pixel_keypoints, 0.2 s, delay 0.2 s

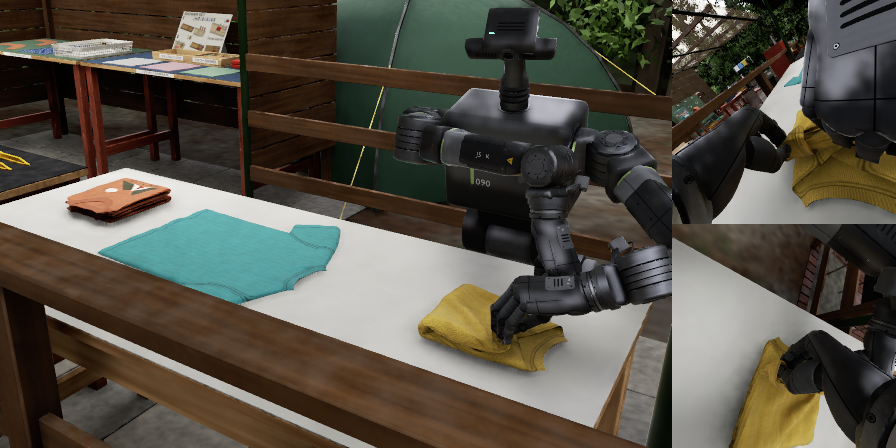R 341 121 1164, -36 76 54, 52 65 -56, 0, tips 17 52 119, 20 60 127, 4 51 124, -13 49 121, -28 51 109. L 272 165 1063, -36 76 55, 90 44 -2, 0, tips 16 -46 121, 18 -61 126, 3 -59 126, -13 -52 122, -28 -54 110. Base. Camera 600, 1 -93 -36

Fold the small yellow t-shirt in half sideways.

R731529503694606501703617501t503522486i500474489m501493496r500500500l500500500 L714581502680667501668659501t504475486i502523490m501512494r500499500l500499500
